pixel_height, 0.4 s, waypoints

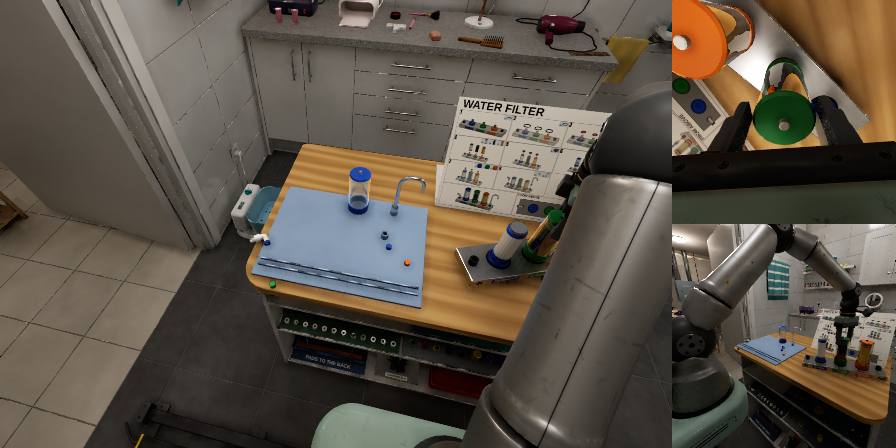R 498 561 472, 0 100 0, -55 0 -84, 67. Base. Camera 712, 0 77 64, 100 0 0

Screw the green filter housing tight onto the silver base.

R559222152500398500500 B500500500
